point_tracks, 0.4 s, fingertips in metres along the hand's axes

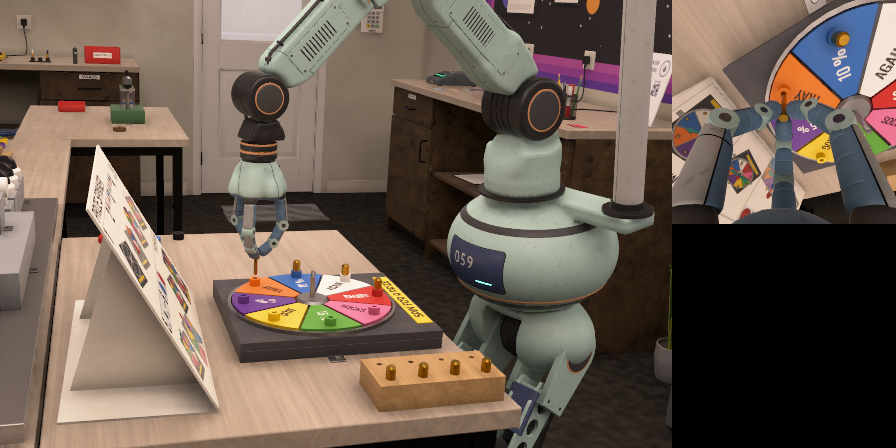R -132 40 1374, -5 96 26, 75 21 -63, 7, tips 0 -11 146, 9 5 146, -10 6 146. Base. Camera 500, 5 -97 -26
0: (256.9, 176.2, 1.343)
1: (249.6, 245.3, 1.382)
2: (260.7, 249.0, 1.366)
3 thumb: (0.000, -0.011, 0.146)
4 index: (0.009, 0.005, 0.146)
5 middle: (-0.010, 0.006, 0.146)
base: (0.000, 0.000, 0.000)

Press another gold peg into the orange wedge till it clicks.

0: (256.4, 189.6, 1.348)
1: (248.4, 257.9, 1.388)
2: (260.6, 262.1, 1.370)
3 thumb: (0.000, 0.007, 0.135)
4 index: (-0.014, -0.009, 0.129)
5 middle: (0.014, -0.008, 0.128)
